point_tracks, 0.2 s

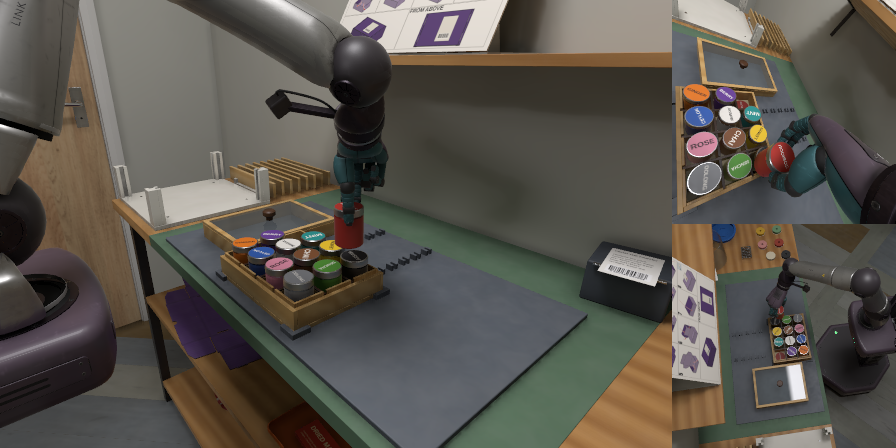R 22 -22 657, 0 93 37, 9 -37 93, 41, tips 15 17 124, 24 73 126, 7 72 125, -10 43 56, -22 42 51. Base. Camera 394, -1 -93 -37
0: (349.7, 132.1, 0.613)
1: (347.8, 215.6, 0.628)
2: (350.2, 202.7, 0.685)
3: (0.015, 0.017, 0.124)
4: (0.024, 0.073, 0.126)
5: (0.007, 0.072, 0.125)
6: (-0.010, 0.043, 0.056)
7: (-0.022, 0.042, 0.051)
base: (0.000, 0.000, 0.000)

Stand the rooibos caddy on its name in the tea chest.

0: (320.8, 125.0, 0.677)
1: (320.2, 199.5, 0.700)
2: (323.5, 191.5, 0.742)
3: (0.016, 0.032, 0.122)
4: (0.023, 0.065, 0.124)
5: (0.006, 0.065, 0.123)
7: (-0.021, 0.042, 0.051)
